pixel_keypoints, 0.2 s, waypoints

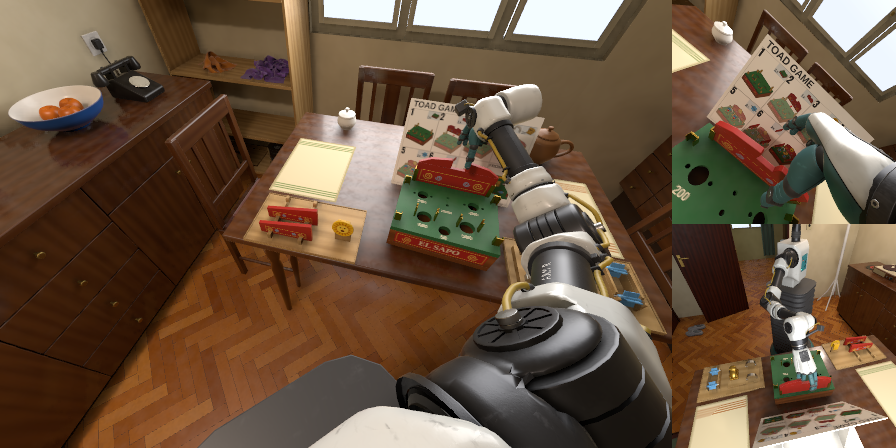R 380 -210 781, -3 63 78, 17 -76 62, 96, tips 15 -12 123, 24 105 124, 6 105 125, -10 40 68, -21 39 65. Base. Head -30 48. Camera 684, 1 -64 -77

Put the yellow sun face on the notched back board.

R646335499t500499500i500501500m500501500r500500498l500500498 B500500500 E501500
